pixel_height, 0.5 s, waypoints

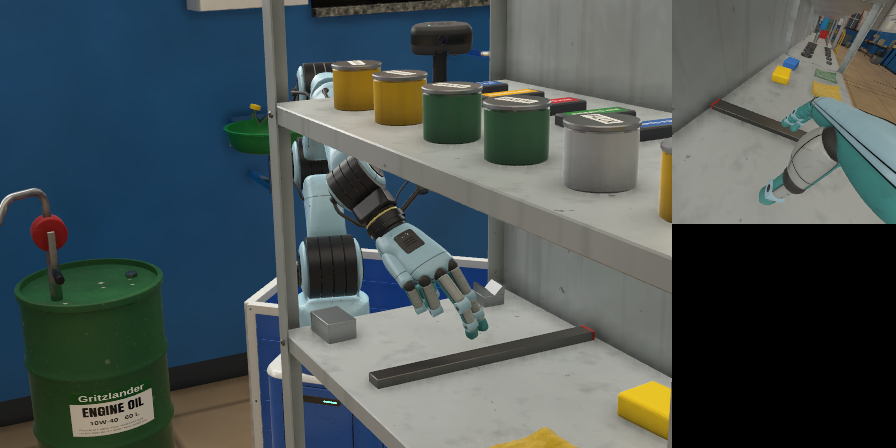R 165 576 1460, 35 93 9, 41 -7 -91, 108, tips 18 -6 148, 28 119 150, 7 121 149, -12 48 78, -26 46 71. Camera 625, -1 28 96, 100 3 0

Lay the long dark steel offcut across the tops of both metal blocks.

R457316049496501504463t500520500i500480500m500478500r500500500l500500499
